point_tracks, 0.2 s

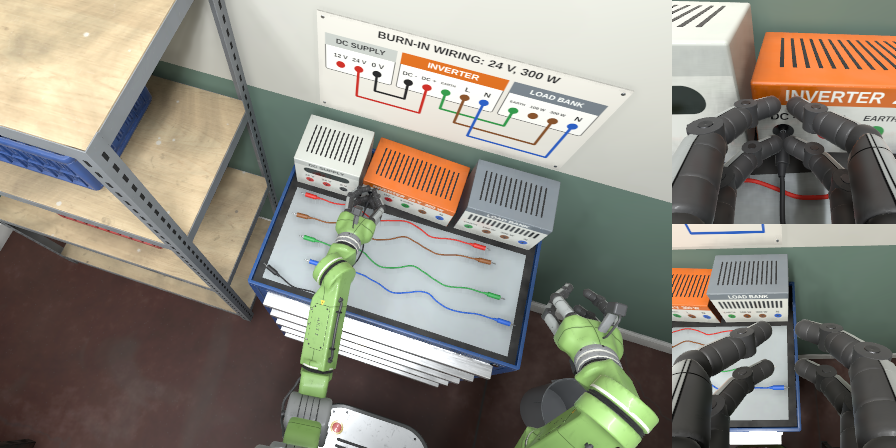R 424 136 833, 23 -45 87, 95 28 -10, 18, tips 18 -17 146, 18 17 147, -18 17 146, -18 -17 147. L 85 -71 1182, 35 -72 59, 93 35 -13, 4, tips 19 9 146, 18 -11 147, -18 -8 146, -18 7 146. Base. Camera 1141, 1 -36 -93
0: (589.4, 344.7, 0.729)
1: (562.3, 296.3, 0.835)
2: (583.6, 302.6, 0.831)
3: (0.018, -0.017, 0.146)
4: (0.018, 0.017, 0.147)
5: (-0.018, 0.017, 0.146)
6: (-0.018, -0.017, 0.147)
10: (353.0, 229.8, 1.111)
11: (373.1, 196.7, 1.180)
12: (364.3, 193.5, 1.183)
13: (0.019, 0.009, 0.146)
14: (0.018, -0.011, 0.147)
15: (-0.018, -0.008, 0.146)
16: (-0.018, 0.007, 0.146)
base: (0.000, 0.000, 0.000)

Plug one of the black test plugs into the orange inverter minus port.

0: (589.4, 343.9, 0.730)
1: (562.2, 295.8, 0.836)
2: (583.6, 302.1, 0.832)
5: (-0.018, 0.017, 0.147)
10: (353.1, 229.5, 1.115)
11: (373.8, 196.9, 1.185)
12: (363.8, 193.3, 1.188)
13: (0.019, 0.012, 0.146)
14: (0.018, -0.014, 0.147)
15: (-0.018, -0.001, 0.142)
16: (-0.018, -0.001, 0.141)
